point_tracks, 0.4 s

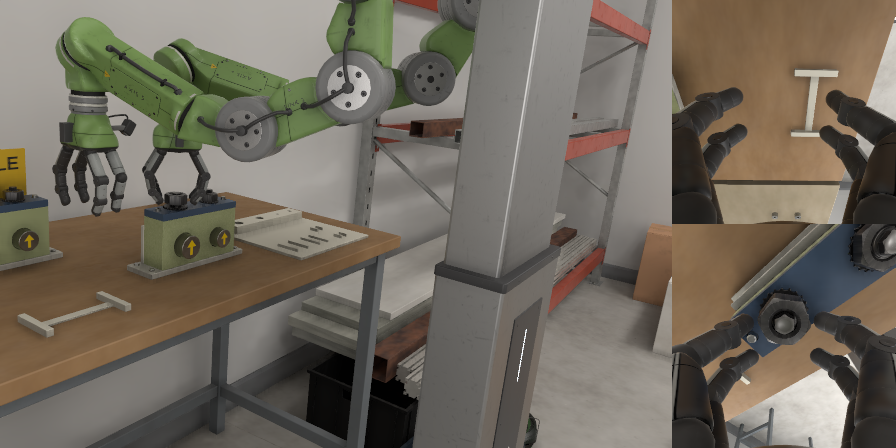R -315 -56 1211, -9 96 25, 95 0 32, 51, tips 18 -33 147, 18 34 147, -18 33 146, -18 -33 147. L -419 -39 1046, -8 96 25, 82 21 -53, 70, tips 18 43 146, 18 -43 146, -18 -43 146, -18 43 147. Base. Camera 426, 9 -96 -25
0: (176.7, 133.6, 1.180)
1: (156.6, 194.2, 1.199)
2: (193.6, 194.8, 1.222)
3: (0.018, -0.033, 0.147)
4: (0.018, 0.034, 0.147)
5: (-0.018, 0.033, 0.146)
6: (-0.018, -0.033, 0.147)
10: (88.0, 129.4, 1.016)
11: (105.7, 205.0, 1.022)
12: (73.8, 195.2, 1.070)
13: (0.018, 0.043, 0.146)
14: (0.018, -0.043, 0.146)
15: (-0.018, -0.043, 0.146)
16: (-0.018, 0.043, 0.147)
base: (0.000, 0.000, 0.000)

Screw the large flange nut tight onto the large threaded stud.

0: (183.5, 133.4, 1.192)
1: (171.9, 196.8, 1.189)
2: (191.6, 190.9, 1.255)
5: (-0.018, 0.032, 0.147)
10: (88.0, 129.4, 1.016)
11: (105.7, 205.1, 1.022)
12: (73.7, 195.2, 1.070)
16: (-0.018, 0.044, 0.147)
